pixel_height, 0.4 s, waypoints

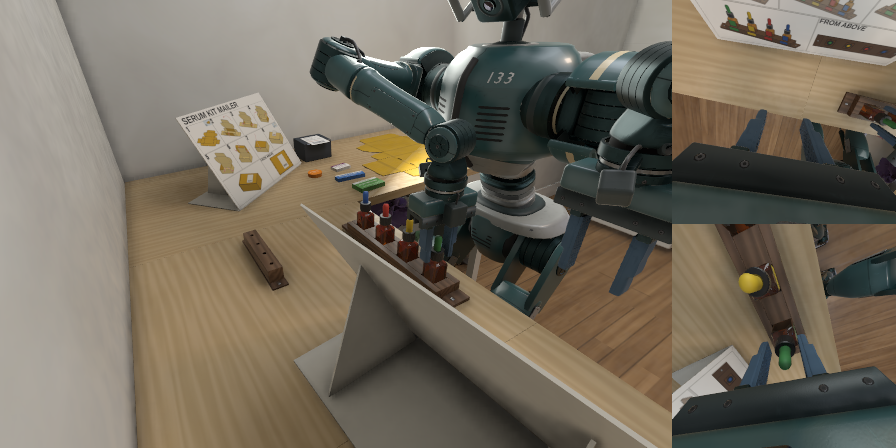R 172 368 531, -1 100 -1, 93 1 37, 38. L 294 260 326, -1 100 -1, -49 0 87, 47. Base. Camera 454, -2 49 87, 100 4 0

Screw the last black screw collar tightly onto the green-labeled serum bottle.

R436248090500500500499 L592269193
